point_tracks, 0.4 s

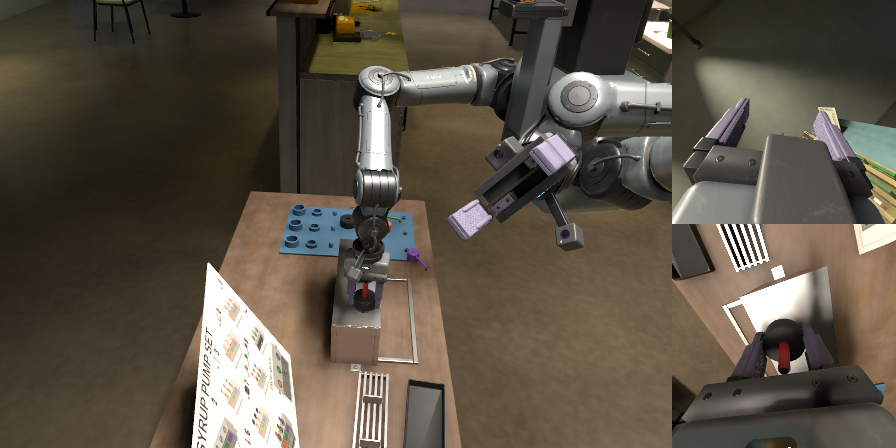R 66 173 1286, -3 85 53, -98 -12 15, 50. L 160 -29 543, -52 24 -82, -61 58 55, 94. Base. Camera 1748, 3 -85 -53
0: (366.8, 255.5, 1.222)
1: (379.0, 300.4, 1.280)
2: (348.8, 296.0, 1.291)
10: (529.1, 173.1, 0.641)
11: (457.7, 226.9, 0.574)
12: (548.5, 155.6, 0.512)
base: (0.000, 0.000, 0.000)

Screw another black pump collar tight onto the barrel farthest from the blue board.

0: (367.1, 255.4, 1.223)
1: (372.2, 306.0, 1.264)
2: (356.0, 290.0, 1.310)
10: (528.8, 173.1, 0.642)
11: (457.4, 227.0, 0.574)
12: (548.2, 155.7, 0.512)
